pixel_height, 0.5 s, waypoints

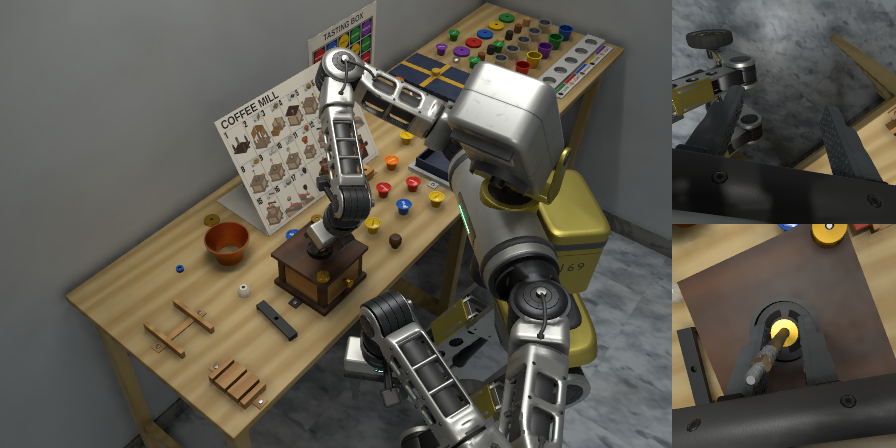R -32 1020 978, -29 89 34, 76 0 65, 24. L 70 957 579, 0 100 0, -99 0 16, 63. Base. Camera 1140, 0 70 71, 100 0 0

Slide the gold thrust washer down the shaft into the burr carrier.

R325232179500500500501 L378394183 B500500500
